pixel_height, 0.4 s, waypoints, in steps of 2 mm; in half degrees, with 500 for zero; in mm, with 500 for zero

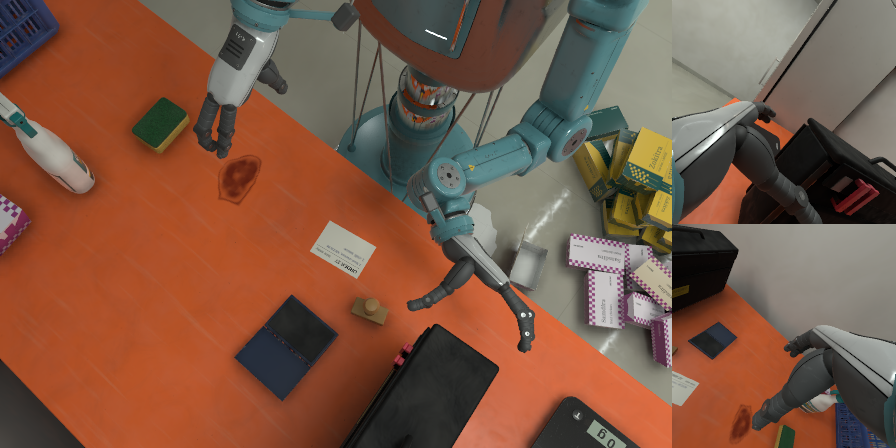R -109 631 373, 0 100 0, -65 0 -76, 96, tips 15 -12 123, 21 106 124, 4 106 125. L 183 786 123, -34 15 -93, -94 4 35, 96, tips 15 33 109, 21 -127 109, 4 -127 111. Camera 1842, 0 94 34, 100 0 0

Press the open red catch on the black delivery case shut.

R249116605 L482306531500500500500t500499501i500499500m500500499
